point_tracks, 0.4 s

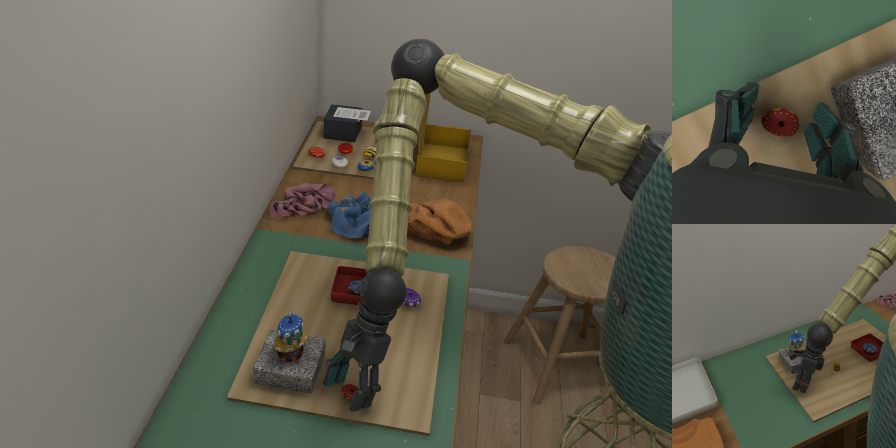R 25 333 1454, -28 89 35, -62 -45 65, 72. Camera 1112, 3 -83 -55
0: (365.0, 338.8, 1.412)
1: (361.9, 402.8, 1.424)
2: (333.2, 375.6, 1.484)

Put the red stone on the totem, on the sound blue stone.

0: (365.0, 338.7, 1.412)
1: (356.4, 397.5, 1.435)
2: (338.4, 380.4, 1.472)
